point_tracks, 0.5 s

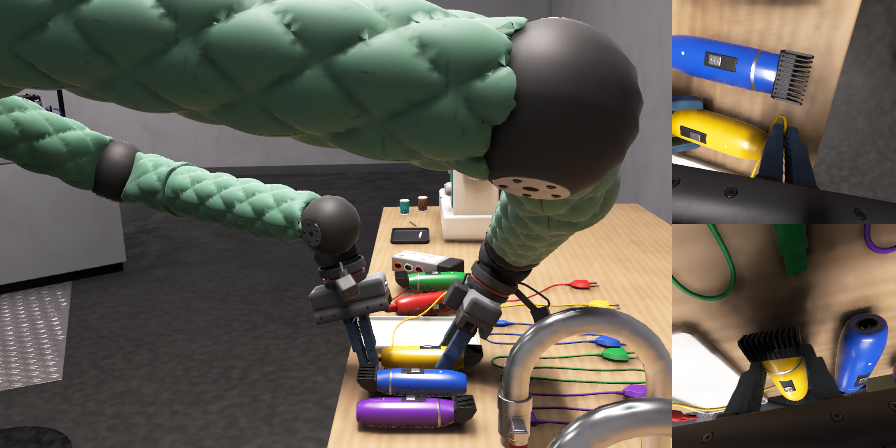R 162 199 971, -44 85 29, -16 25 -96, 39. L 48 201 971, 27 95 13, -94 24 22, 4. Camera 1213, -4 -97 -24
0: (484.6, 290.4, 0.936)
1: (443.6, 347.6, 0.999)
2: (443.8, 365.1, 0.943)
10: (345.5, 281.8, 0.955)
11: (359.4, 359.2, 0.973)
12: (375.1, 356.0, 0.968)

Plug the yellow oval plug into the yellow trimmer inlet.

0: (481.3, 291.7, 0.938)
1: (439.1, 350.1, 0.994)
2: (439.6, 364.5, 0.948)
10: (338.4, 282.7, 0.949)
11: (355.7, 359.4, 0.968)
12: (368.5, 356.2, 0.965)
